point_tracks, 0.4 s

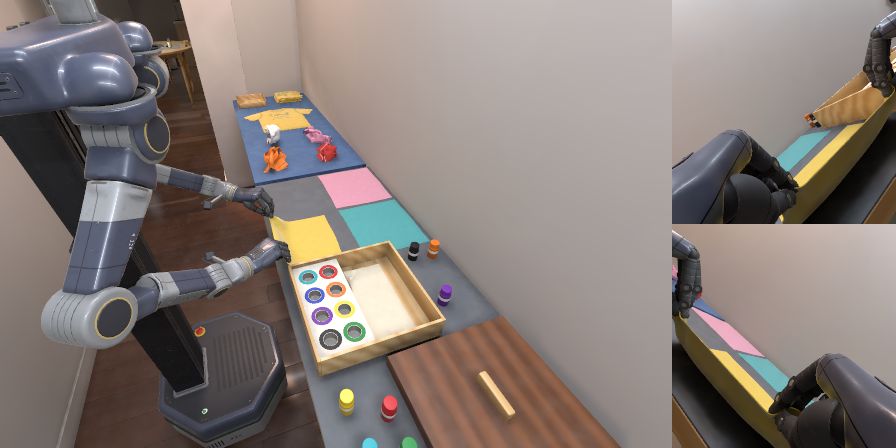R -171 100 966, 42 30 86, 50 -86 6, 0, tips 14 50 120, 23 54 126, 4 56 125, -12 49 122, -27 51 109. L -243 -33 1129, 63 68 38, -75 41 52, 0, tips 15 -47 123, 21 -55 127, 2 -47 125, -13 -47 121, -28 -48 109. Base. Camera 750, -1 -78 -63
0: (255.1, 246.1, 0.863)
1: (278.2, 258.1, 0.966)
2: (281.5, 252.5, 0.967)
3: (0.014, 0.050, 0.120)
4: (0.023, 0.054, 0.126)
5: (0.004, 0.056, 0.125)
6: (-0.012, 0.049, 0.122)
7: (-0.027, 0.051, 0.109)
10: (243.4, 190.0, 1.084)
11: (266.2, 215.0, 1.134)
12: (269.7, 212.7, 1.124)
13: (0.015, -0.047, 0.123)
14: (0.021, -0.055, 0.127)
15: (0.002, -0.047, 0.125)
16: (-0.013, -0.047, 0.121)
17: (-0.028, -0.048, 0.109)
base: (0.000, 0.000, 0.000)

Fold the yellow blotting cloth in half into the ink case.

0: (261.5, 235.6, 0.851)
1: (282.8, 250.7, 0.952)
2: (286.3, 245.1, 0.954)
3: (0.020, 0.074, 0.106)
4: (0.019, 0.033, 0.116)
5: (0.005, 0.045, 0.120)
6: (-0.012, 0.050, 0.122)
10: (248.5, 181.5, 1.070)
11: (269.9, 208.0, 1.124)
12: (273.7, 205.8, 1.114)
13: (0.020, -0.079, 0.104)
14: (0.018, -0.028, 0.115)
15: (0.005, -0.038, 0.119)
17: (-0.028, -0.049, 0.109)
